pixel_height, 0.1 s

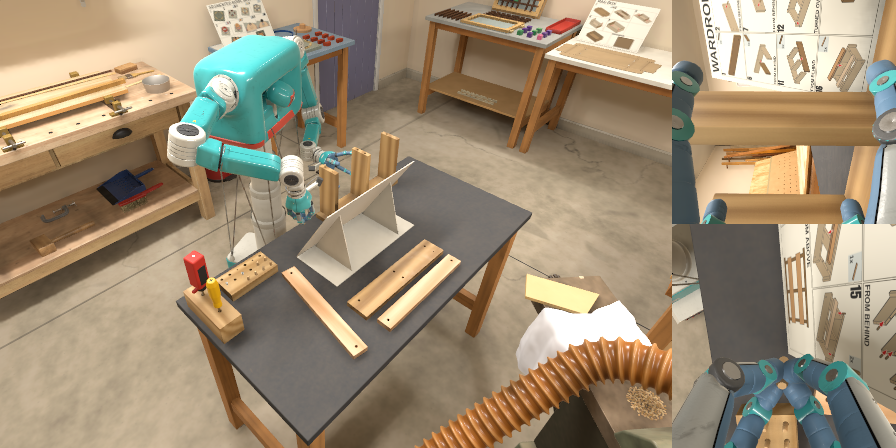R -101 871 1049, 9 97 20, -6 21 -98, 3, tips 0 -8 122, 7 0 122, 0 8 123, -9 0 123. L 46 921 1412, 74 -1 -67, -47 71 -53, 126, tips 0 73 123, 72 0 123, 0 -73 123, -72 0 123. Base. Camera 1033, 0 65 76, 100 -1 0

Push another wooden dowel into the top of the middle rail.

R318204186505500499497t500508495i488500493m500487492r513500492 L345169112t500500500i500500500m500500500r500500500
